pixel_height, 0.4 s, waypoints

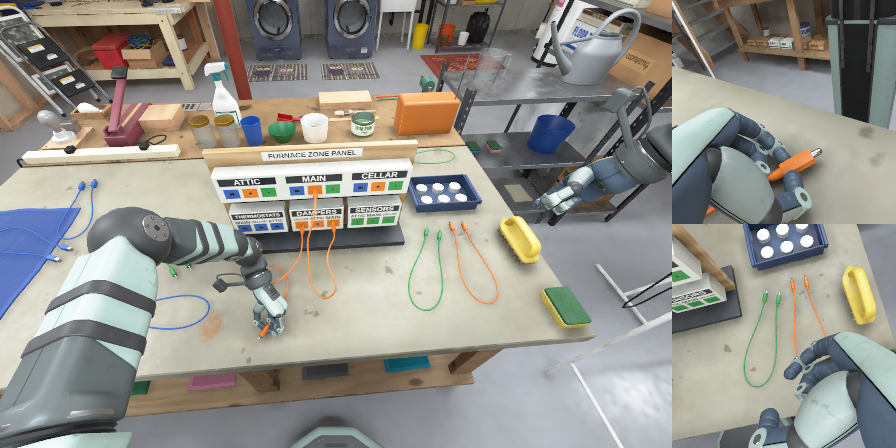R 333 332 330, -79 58 -20, 38 72 58, 20, tips 13 17 91, 14 62 92, 5 37 62, -8 34 55. L -168 681 250, -23 83 -50, -91 -1 41, 2, tips 15 -28 90, 16 -47 91, 6 -37 54, -8 -34 49. Base. Head 0 49. Camera 678, 0 75 66, 100 0 0

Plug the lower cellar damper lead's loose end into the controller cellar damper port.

R535205347500500500501t500500500i500500500m501500500r500500500 L265330006500500500498t500496499i500504499m500499499r500499498 B500500500 E500500
